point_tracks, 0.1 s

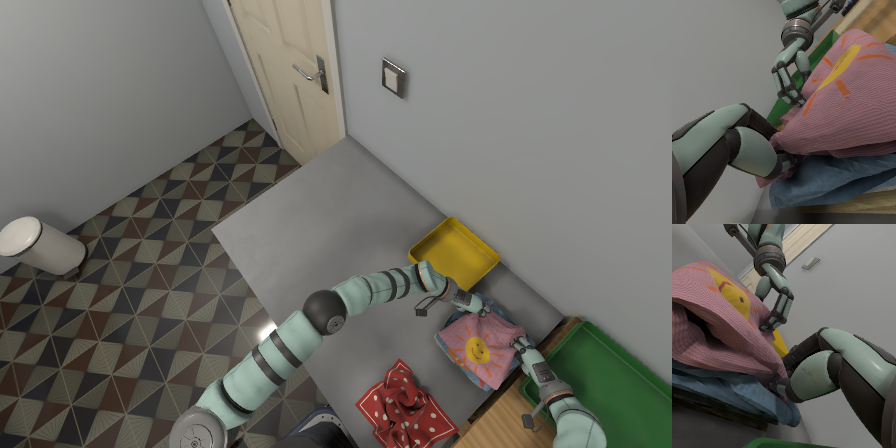R 457 318 813, 3 -2 100, -26 -97 -1, 2, tips 13 33 104, 17 47 105, 4 48 105. L 378 242 862, 51 51 69, -78 -7 62, 0, tips 12 -35 103, 14 -48 105, 4 -47 104. Base. Camera 983, -11 -47 -88
0: (543.2, 370.5, 0.693)
1: (515.2, 351.9, 0.813)
2: (513.0, 343.5, 0.812)
3: (0.013, 0.033, 0.104)
4: (0.017, 0.047, 0.105)
5: (0.004, 0.048, 0.105)
10: (464.8, 297.3, 0.778)
11: (471.1, 311.6, 0.868)
12: (479.0, 313.5, 0.856)
13: (0.012, -0.035, 0.103)
14: (0.014, -0.048, 0.105)
15: (0.004, -0.047, 0.104)
base: (0.000, 0.000, 0.000)

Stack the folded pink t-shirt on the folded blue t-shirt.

0: (543.0, 370.2, 0.693)
1: (514.8, 351.6, 0.813)
2: (512.8, 344.0, 0.813)
3: (0.016, 0.058, 0.091)
4: (0.016, 0.028, 0.096)
5: (0.004, 0.039, 0.101)
10: (464.6, 297.3, 0.780)
11: (470.8, 311.8, 0.869)
12: (478.6, 313.6, 0.857)
13: (0.016, -0.057, 0.091)
14: (0.016, -0.031, 0.098)
15: (0.004, -0.039, 0.101)
